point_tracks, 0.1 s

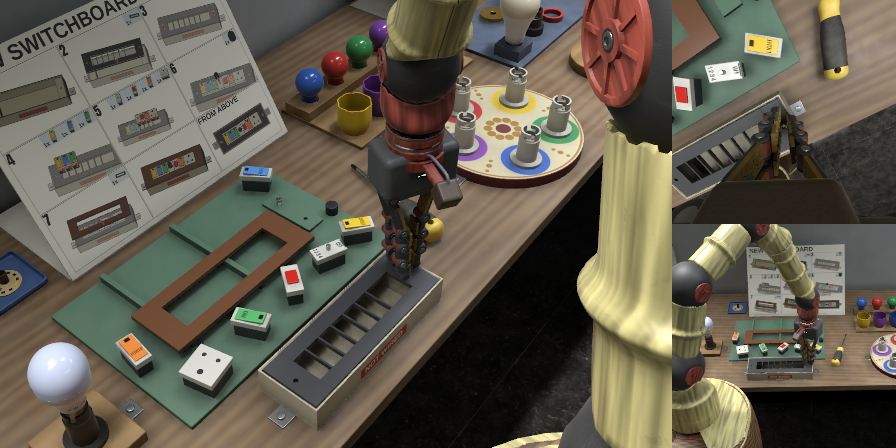R 87 39 970, 1 73 68, 91 -29 29, 8. Camera 1533, -1 -73 -68
0: (410.2, 180.8, 0.887)
1: (395.1, 257.9, 0.966)
2: (414.7, 251.2, 0.974)

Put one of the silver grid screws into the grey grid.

0: (412.7, 181.7, 0.889)
1: (397.2, 254.7, 0.972)
2: (417.5, 256.0, 0.970)
